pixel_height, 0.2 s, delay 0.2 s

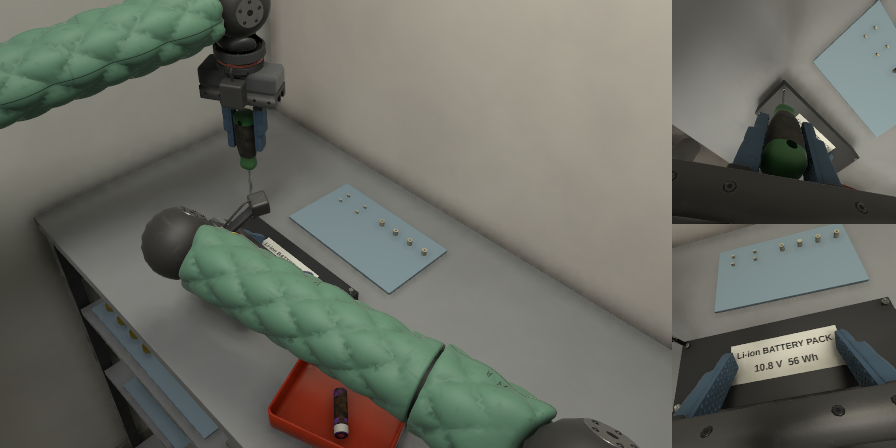R -62 642 633, 53 65 54, 71 0 -70, 100. L -116 504 745, 0 100 0, 97 0 -23, 32. Base. Camera 698, 2 67 74, 100 -4 0

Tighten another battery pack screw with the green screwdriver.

R279260050499500501500 L245140193500391500469 B500500500
